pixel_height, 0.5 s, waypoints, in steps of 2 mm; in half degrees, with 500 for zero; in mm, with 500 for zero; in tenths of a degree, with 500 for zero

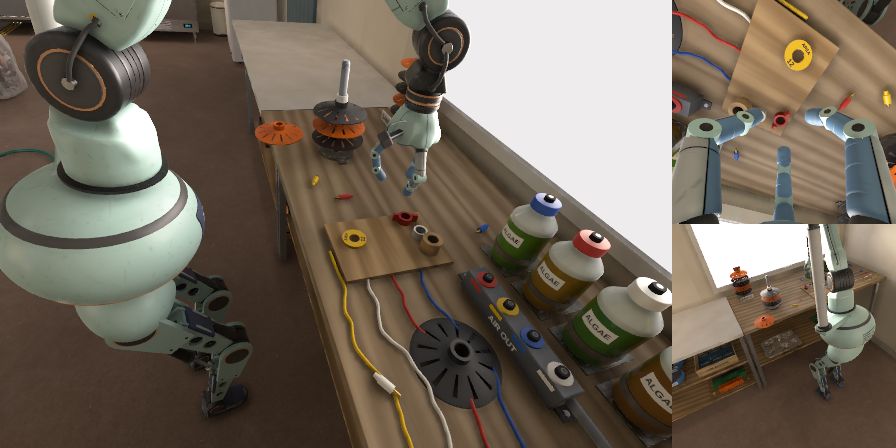R 166 362 546, 0 100 1, -28 -1 96, 55, tips 0 -36 146, 31 18 146, -31 18 146. Base. Camera 1324, 7 67 74, 99 -10 0

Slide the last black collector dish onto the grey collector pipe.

R442266457499500500501i500500500m500500500 B500500500
